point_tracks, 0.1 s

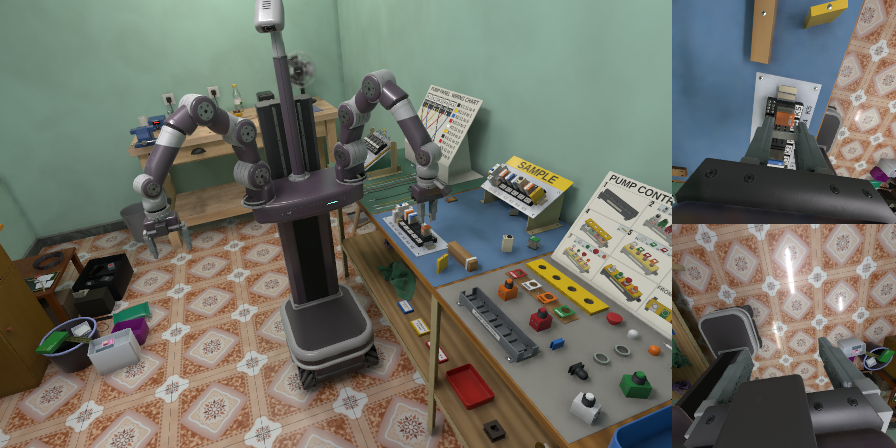R -522 82 1223, 10 86 51, -94 24 -22, 94. L 307 -23 1296, 10 86 50, -95 23 -22, 32. Base. Camera 776, -10 -86 -51
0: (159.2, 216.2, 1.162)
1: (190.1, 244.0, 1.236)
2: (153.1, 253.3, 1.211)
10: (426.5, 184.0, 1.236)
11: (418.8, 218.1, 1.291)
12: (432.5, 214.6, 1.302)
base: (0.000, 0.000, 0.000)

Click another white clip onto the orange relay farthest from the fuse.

0: (159.2, 216.2, 1.162)
1: (190.1, 244.1, 1.236)
2: (153.1, 253.3, 1.211)
10: (426.0, 185.4, 1.238)
11: (422.4, 218.3, 1.296)
12: (428.1, 216.8, 1.300)
